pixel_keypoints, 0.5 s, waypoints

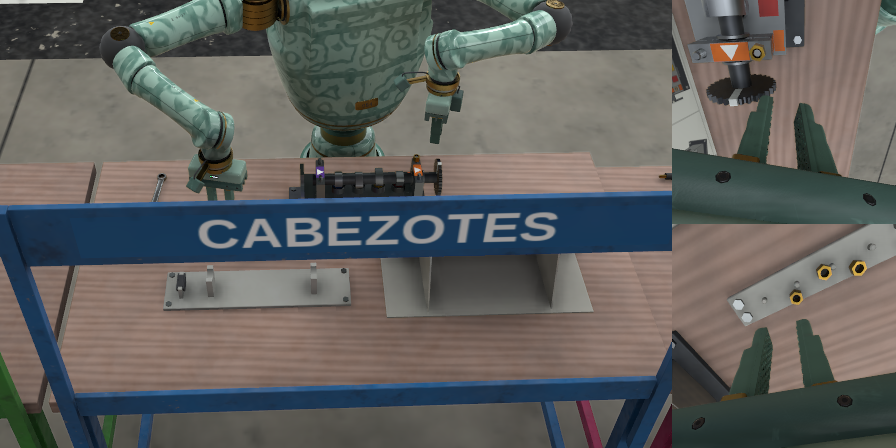R -243 -38 1847, -1 70 72, -98 -14 13, 23. L 216 -194 1865, -1 70 71, 23 -69 69, 21. Base. Camera 1359, 1 -71 -70

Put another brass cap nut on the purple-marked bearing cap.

R373429511388492510368489509 L586316500578374500584392500 B500500500
